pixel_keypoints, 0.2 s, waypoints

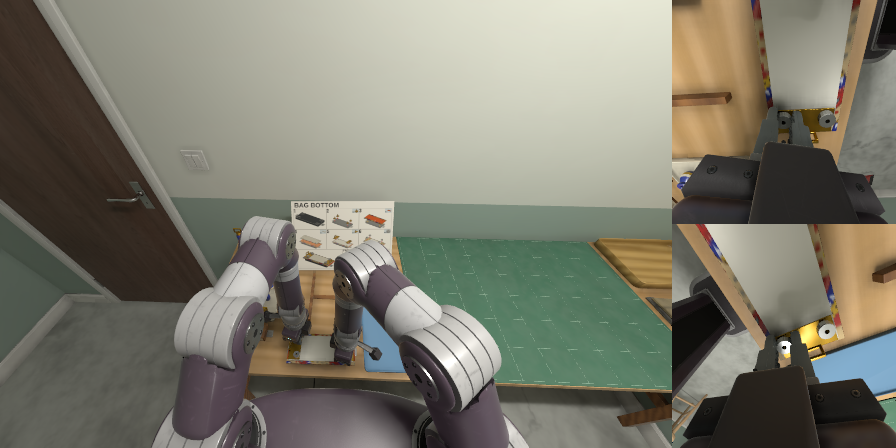R 30 419 779, 0 73 69, 27 -66 70, 19. L -124 378 820, -1 72 69, -28 66 -70, 18. Base. Camera 883, 0 -72 -69

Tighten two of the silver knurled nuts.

R509672500507701504510687495 L458643501460673505463661496 B500500500
